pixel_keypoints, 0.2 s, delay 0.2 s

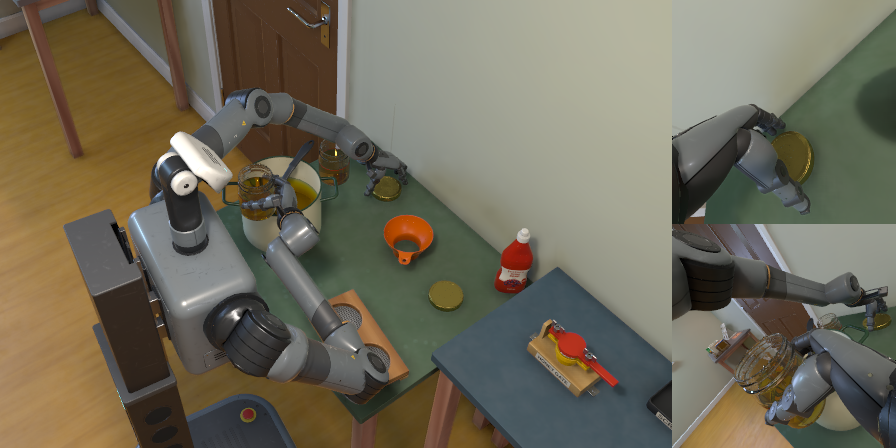R -192 -77 1925, -83 -14 54, 50 -61 61, 84, tips 12 -1 124, 28 99 125, 6 100 125, -17 99 121. L 142 -111 2243, -3 67 74, -87 35 -35, 96, tips 16 13 122, 29 -106 124, 6 -107 125, -18 -107 122. Base. Camera 1644, 1 -66 -75

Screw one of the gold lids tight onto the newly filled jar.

R460460499411467502431436497t507545496i498474502m500488500r500494501 L552394500531450500565430500t500500500i500500500m500500500r500500500 B500500500
